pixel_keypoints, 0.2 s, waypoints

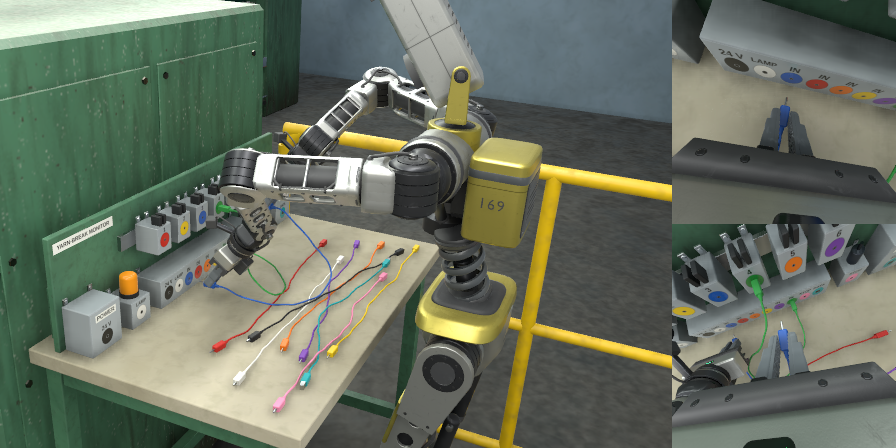R -159 -57 1688, -54 60 58, 52 -30 80, 13. L -289 129 1638, -59 63 51, 39 -34 86, 13. Base. Camera 809, 6 -92 -38

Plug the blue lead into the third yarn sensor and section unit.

R459415500431465503435462497 L398531504373576500369581507
